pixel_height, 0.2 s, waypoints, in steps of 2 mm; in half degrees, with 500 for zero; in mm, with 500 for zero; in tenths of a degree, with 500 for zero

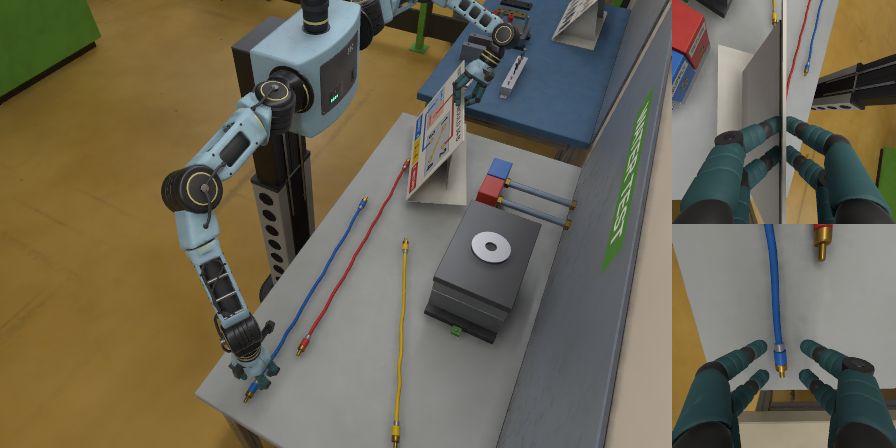R -206 1098 443, 0 100 0, 87 0 -49, 33, tips 19 -25 131, 19 25 131, -19 25 131, -19 -25 131. L 374 875 1222, -50 82 -26, -87 -47 16, 0, tips 19 5 130, 19 -7 130, -19 -7 130, -19 5 130. Base. Camera 1981, -1 77 64, 100 1 0

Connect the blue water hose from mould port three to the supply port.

R256373441500500500501t500500500i500500500m500500500r500500500 L453090554501478502500t500472479i500540463m500541464r500460463 B500500500
